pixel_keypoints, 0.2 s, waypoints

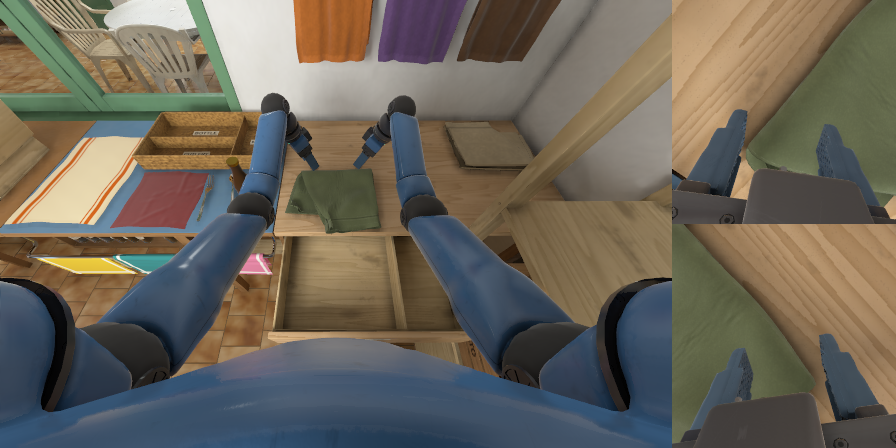R 95 -232 827, -40 37 84, 52 -66 54, 58. L -93 -226 824, 34 42 84, 53 66 -54, 60. Base. Head 0 58. Camera 1450, 0 -53 -85

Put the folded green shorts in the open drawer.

R543375536518416526528401529 L458375534480418525469403527 B500500500 E499500
